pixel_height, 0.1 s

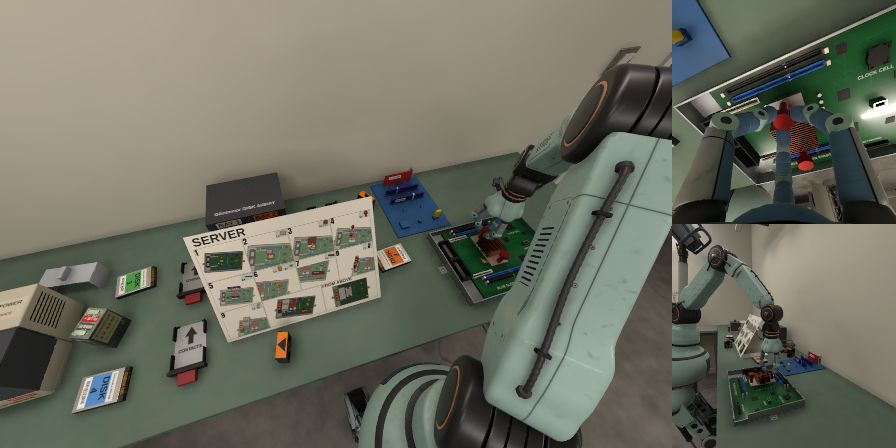R 465 625 463, 0 100 0, 81 0 -59, 19, tips 0 -18 146, 15 8 146, -16 8 146. Base. Camera 695, 0 79 61, 100 0 0

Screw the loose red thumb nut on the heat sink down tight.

R485228071501560500485t500513494i483493490m517489490 B500500500
